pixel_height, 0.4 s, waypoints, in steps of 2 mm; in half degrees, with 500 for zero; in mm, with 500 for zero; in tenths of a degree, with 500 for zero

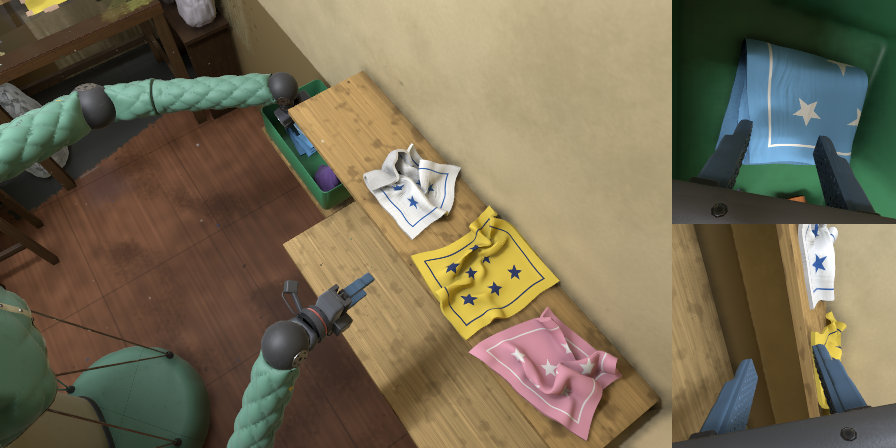R 40 956 316, 71 31 63, 23 -95 21, 50. L -119 1224 934, 21 97 14, 81 -26 53, 55. Base. Camera 2079, -2 90 43, 100 2 0

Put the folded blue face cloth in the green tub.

R362286562 L299121441500500500504 B500500500
